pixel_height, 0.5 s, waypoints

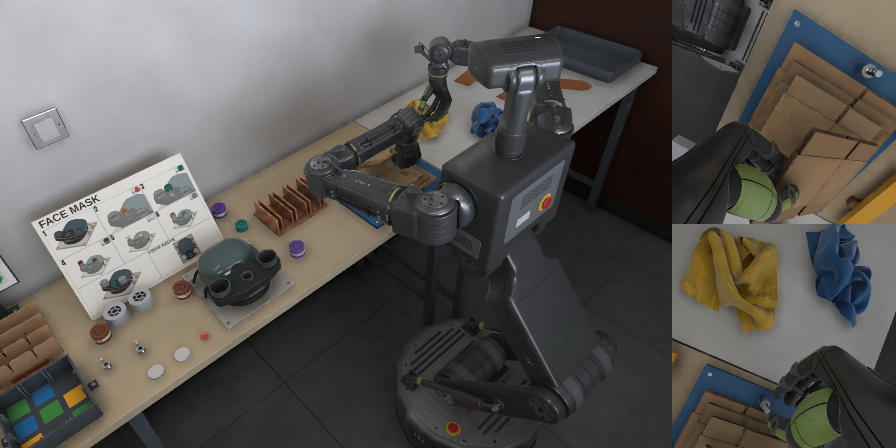R 224 958 1518, -53 79 -31, 68 62 40, 16, tips 15 31 125, 21 62 126, 4 62 125, -12 63 122, -28 65 109. L 113 986 1350, -24 48 84, -27 -87 42, 3, tips 16 -37 124, 21 -56 125, 3 -54 125, -13 -53 121, -28 -52 110. Base. Camera 1128, -5 69 73, 100 7 0

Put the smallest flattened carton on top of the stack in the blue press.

R423114170500500500501t500500500i500500500m500500500r500500500l500500500 L393153140500502501497t499482493i499511496m501508496r500501500l500500500
